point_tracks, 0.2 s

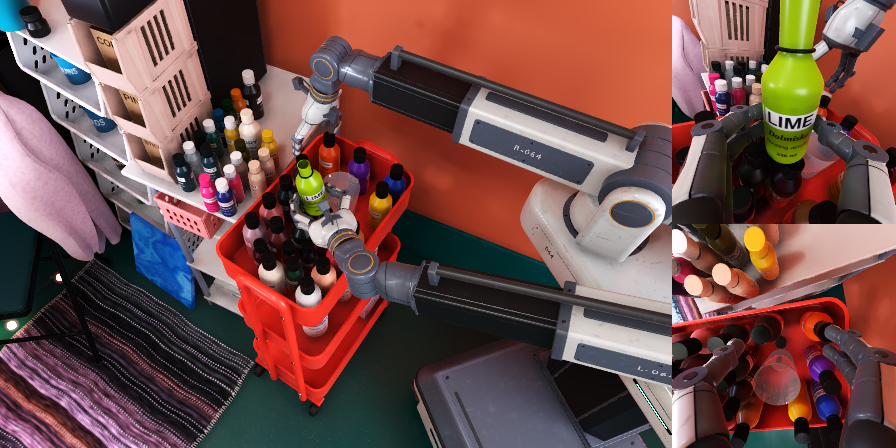R -53 -201 1150, -18 45 87, 65 -61 45, 89, tips 0 -54 146, 12 52 147, -12 52 147. L -50 -57 1030, -40 -59 70, 88 -45 13, 47, tips 0 37 145, 12 -26 146, -12 -26 146. Camera 1763, 0 -55 -83
0: (320.4, 101.9, 1.045)
1: (296.0, 149.0, 1.125)
2: (327.7, 124.1, 1.174)
3: (0.000, -0.054, 0.146)
4: (0.012, 0.052, 0.147)
5: (-0.012, 0.052, 0.147)
10: (334.2, 230.2, 0.947)
11: (325.3, 188.3, 1.035)
12: (296.7, 202.5, 1.026)
13: (0.000, 0.037, 0.145)
14: (0.012, -0.026, 0.146)
15: (-0.012, -0.026, 0.146)

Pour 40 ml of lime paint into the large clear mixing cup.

0: (320.4, 101.8, 1.045)
1: (296.0, 149.1, 1.125)
2: (327.7, 124.1, 1.174)
4: (0.012, 0.053, 0.147)
5: (-0.012, 0.053, 0.147)
10: (348.6, 217.4, 0.961)
11: (337.4, 178.2, 1.048)
12: (315.7, 189.8, 1.046)
13: (0.000, 0.003, 0.133)
14: (0.012, 0.001, 0.137)
15: (-0.012, -0.001, 0.137)
